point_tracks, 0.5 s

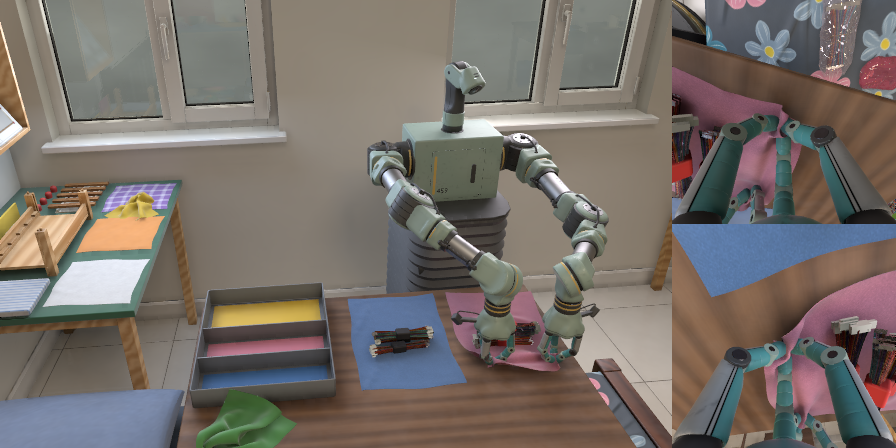R 381 333 1401, 3 88 48, 63 -39 67, 5, tips 0 -5 145, 10 8 147, -11 8 147. L 544 329 1401, 2 89 46, 77 28 -57, 3, tips 0 2 146, 10 -9 147, -12 -7 142. Base. Camera 973, -2 -88 -47
0: (494.6, 319.0, 1.344)
1: (487.4, 360.6, 1.393)
2: (491.9, 355.1, 1.409)
3: (0.000, -0.005, 0.145)
4: (0.010, 0.008, 0.147)
5: (-0.011, 0.008, 0.147)
10: (563.5, 317.1, 1.346)
11: (560.0, 358.4, 1.395)
12: (550.7, 354.5, 1.408)
13: (0.000, 0.002, 0.146)
14: (0.010, -0.009, 0.147)
15: (-0.012, -0.007, 0.142)
base: (0.000, 0.000, 0.000)

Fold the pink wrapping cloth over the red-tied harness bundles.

0: (492.4, 304.5, 1.349)
1: (486.6, 348.4, 1.390)
2: (490.2, 344.5, 1.404)
3: (0.000, -0.001, 0.143)
4: (0.010, 0.006, 0.147)
5: (-0.010, 0.006, 0.147)
10: (562.7, 301.1, 1.350)
11: (561.2, 344.9, 1.391)
12: (551.1, 341.3, 1.406)
13: (0.000, -0.014, 0.136)
14: (-0.011, 0.006, 0.132)
15: (-0.004, -0.002, 0.138)
